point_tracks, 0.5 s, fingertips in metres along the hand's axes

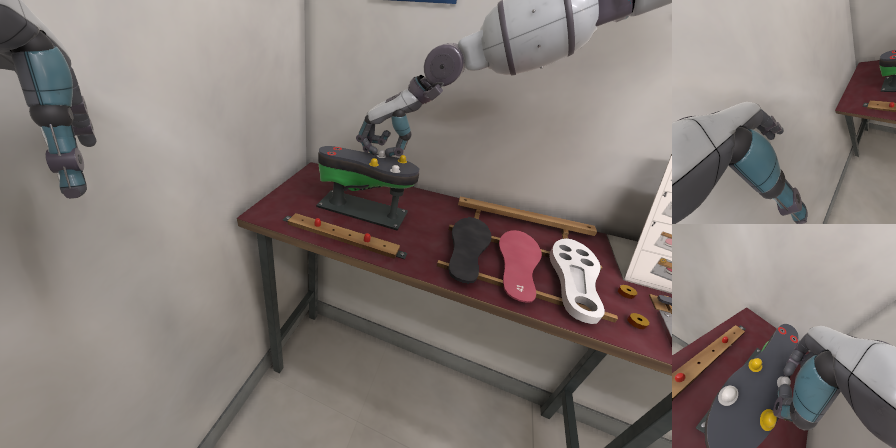R 118 -180 852, -2 82 57, -93 -23 30, 7, tips 24 39 133, 26 78 135, 9 54 93. L -300 -79 374, -4 82 57, 51 51 -69, 119, tips 21 13 152, 30 -130 154, 6 -130 154. Base. Camera 497, 4 -82 -58
0: (385.2, 107.1, 0.783)
1: (385.2, 154.9, 0.848)
2: (375.3, 153.2, 0.856)
3 thumb: (0.024, 0.039, 0.133)
4 index: (0.026, 0.078, 0.135)
5 middle: (0.009, 0.054, 0.093)
10: (19.6, 33.0, 0.305)
11: (69.9, 179.1, 0.325)
12: (76.3, 134.1, 0.422)
13 thumb: (0.021, 0.013, 0.152)
14 index: (0.030, -0.130, 0.154)
15 middle: (0.006, -0.130, 0.154)
base: (0.000, 0.000, 0.000)

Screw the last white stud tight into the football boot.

0: (385.0, 106.6, 0.781)
1: (384.6, 153.6, 0.852)
2: (374.4, 153.8, 0.849)
3 thumb: (0.024, 0.038, 0.133)
5 middle: (0.008, 0.054, 0.092)
10: (19.8, 31.5, 0.304)
11: (70.2, 178.0, 0.325)
12: (76.5, 133.0, 0.421)
